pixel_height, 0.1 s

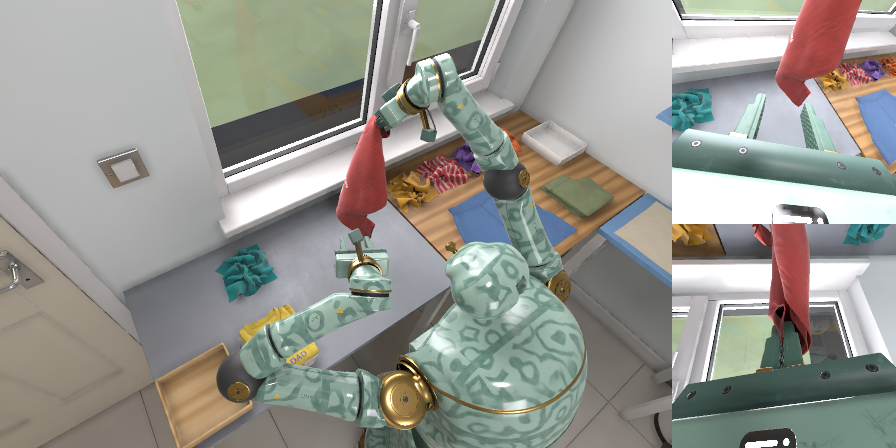R 129 533 718, -36 83 43, -69 7 -72, 3. L 80 705 492, -6 47 88, 100 0 7, 46. Base. Camera 1049, 4 79 61, 100 -5 0

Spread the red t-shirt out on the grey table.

R378123515495511506498 L354241344 B500500500
